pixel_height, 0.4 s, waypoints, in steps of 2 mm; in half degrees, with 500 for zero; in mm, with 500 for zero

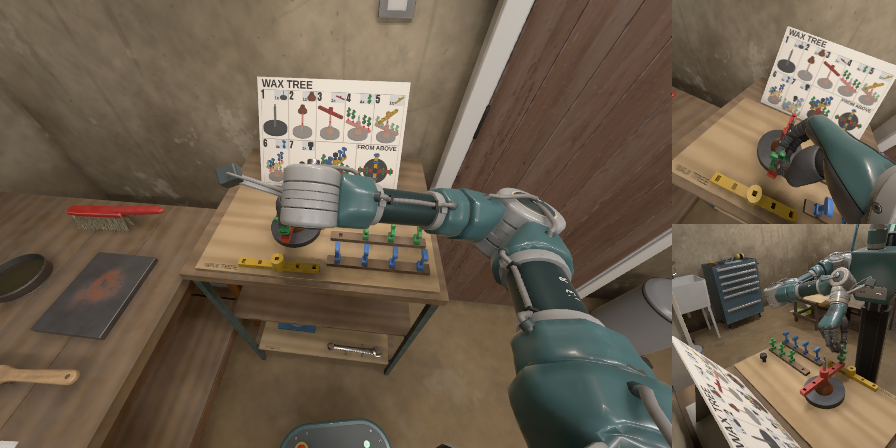R -108 377 347, -36 93 8, 7 -6 100, 3, tips 15 39 123, 23 57 125, 6 56 124, -11 42 56, -22 42 51. Camera 1376, 0 75 66, 100 0 0

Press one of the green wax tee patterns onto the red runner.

R282219496499499500497t502517493i499493498m499492496r500500500l501499500
